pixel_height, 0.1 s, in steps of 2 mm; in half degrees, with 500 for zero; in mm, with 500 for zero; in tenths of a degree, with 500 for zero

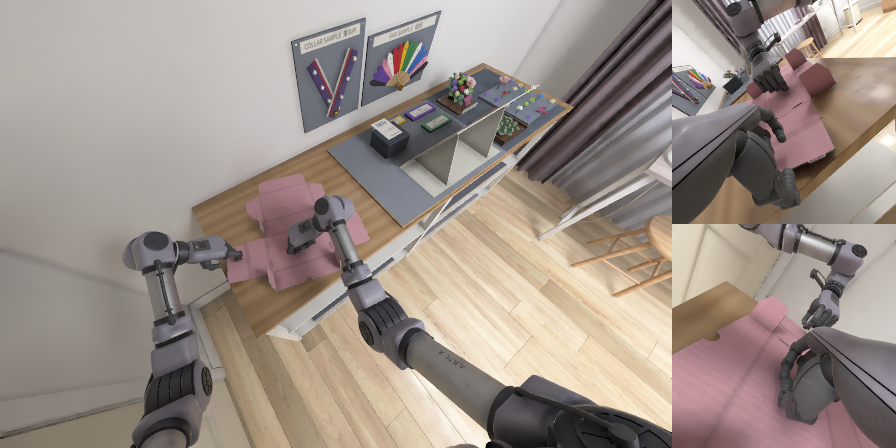R -127 709 295, -24 97 -7, -91 -25 -32, 0, tips 14 41 105, 21 51 107, 5 44 68, -12 41 60, -27 39 54. L -342 687 245, 10 99 4, -89 11 -45, 23, tips 16 -20 108, 23 -72 109, 5 -43 75, -11 -40 66, -27 -38 60. Base. Camera 1490, 0 87 49, 100 0 0

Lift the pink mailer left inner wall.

R299252383497499502500t499496502i500501502m500500500r500500499l500500500 L231264393500500501501t500500500i501500500m500500500r500500499l500500500 B500500500
